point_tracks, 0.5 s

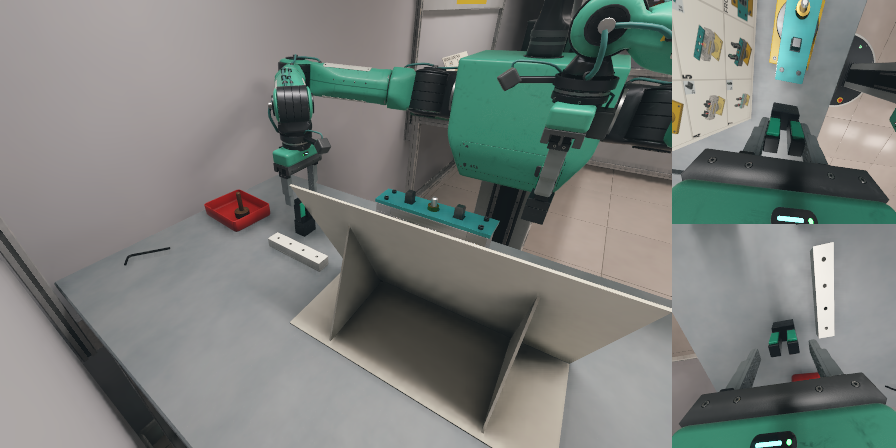R -83 -74 778, 2 83 56, -61 46 -65, 72. L 330 -67 500, 3 84 55, 60 -45 66, 44. Base. Camera 474, -2 -83 -55
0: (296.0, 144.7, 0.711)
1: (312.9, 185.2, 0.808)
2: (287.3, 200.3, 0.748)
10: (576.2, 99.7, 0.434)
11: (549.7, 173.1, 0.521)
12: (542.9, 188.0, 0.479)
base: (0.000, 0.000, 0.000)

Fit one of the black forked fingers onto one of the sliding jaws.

0: (297.7, 163.0, 0.735)
1: (313.9, 200.2, 0.832)
2: (289.1, 215.9, 0.772)
10: (576.4, 99.1, 0.434)
11: (549.3, 173.7, 0.518)
12: (543.5, 186.3, 0.482)
